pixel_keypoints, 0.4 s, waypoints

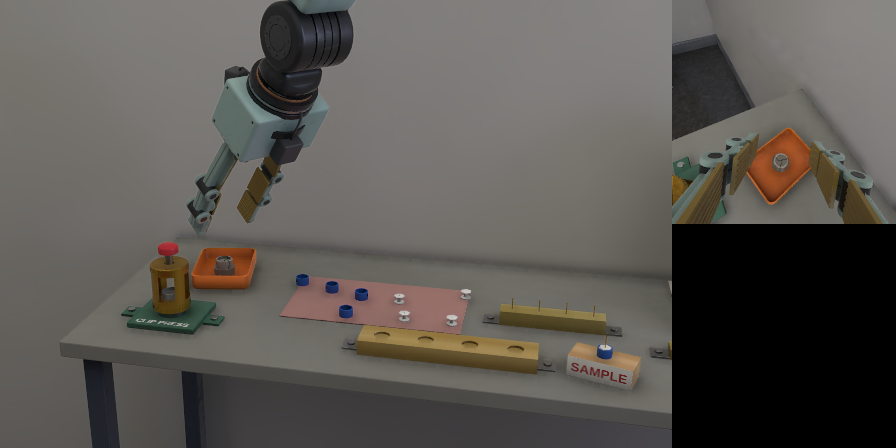R -161 -18 1337, -37 62 69, 76 -23 61, 73. Camera 544, 0 -94 -34

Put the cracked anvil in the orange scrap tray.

R433341460375442460432420465
